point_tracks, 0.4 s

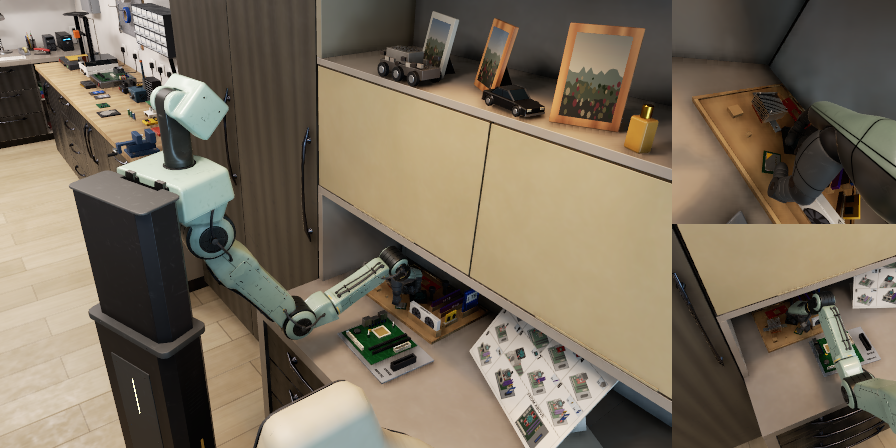R 226 251 1883, 3 87 49, 53 -43 73, 20, tips 22 29 128, 23 84 130, 8 52 89, -14 48 79. Base. Camera 1148, 1 -88 -47
0: (403.0, 267.9, 1.824)
1: (399.2, 300.5, 1.868)
2: (404.4, 294.3, 1.897)
3: (0.022, 0.029, 0.128)
4: (0.023, 0.084, 0.130)
5: (0.008, 0.052, 0.089)
6: (-0.014, 0.048, 0.079)
base: (0.000, 0.000, 0.000)

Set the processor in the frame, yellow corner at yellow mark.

0: (404.0, 268.4, 1.822)
1: (400.9, 301.2, 1.866)
2: (403.0, 294.2, 1.899)
5: (0.008, 0.053, 0.089)
6: (-0.013, 0.048, 0.079)
